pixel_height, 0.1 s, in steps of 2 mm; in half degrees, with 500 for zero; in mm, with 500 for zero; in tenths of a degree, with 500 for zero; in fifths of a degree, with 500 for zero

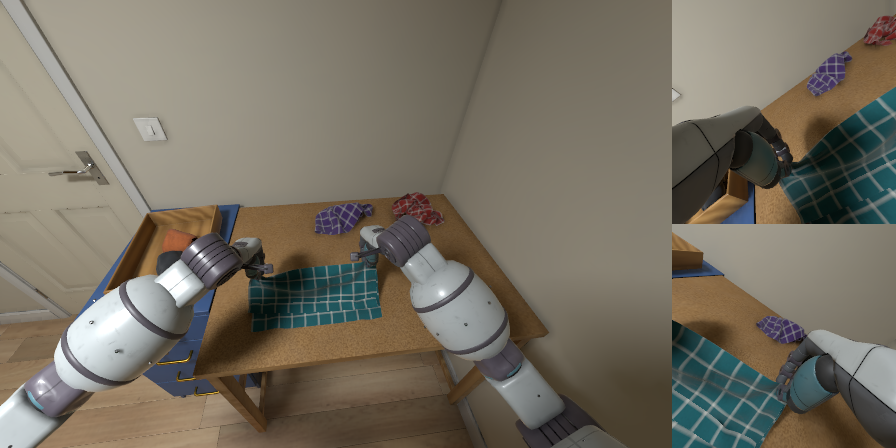R 98 579 493, -1 100 7, -14 -7 99, 0, tips 23 53 151, 31 71 154, 6 70 153. L -226 582 449, -2 100 8, 8 8 -99, 0, tips 22 -52 151, 31 -67 154, 6 -66 153. Base. Head -6 41. Camera 1507, 0 66 75, 100 0 0

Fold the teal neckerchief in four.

R369255476502500500500t501517493i499485494m500494497 L254267475502500500500t503480492i498516493m500504498 B500500500
